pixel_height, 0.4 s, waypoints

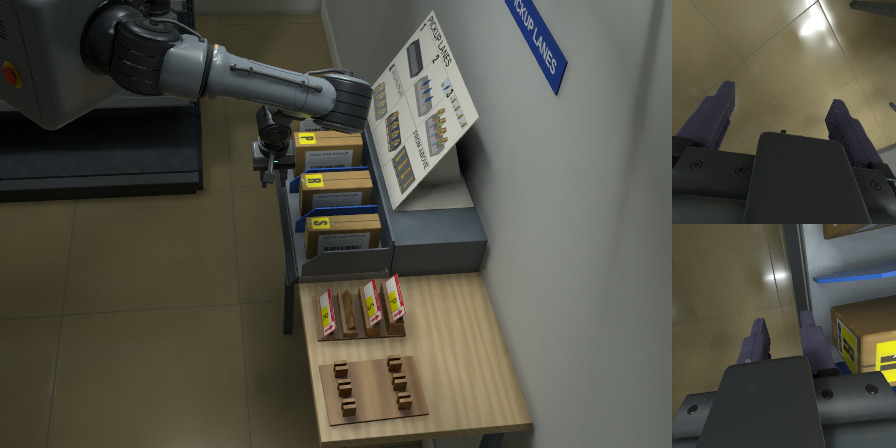R -61 1296 1424, 0 98 21, 99 -2 13, 33. L -381 1243 1850, 0 100 0, 78 0 -62, 94. Base. Camera 1397, 5 71 70, 100 -7 0

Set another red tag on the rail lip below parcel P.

R280220111498500509500 L161051154 B500500500
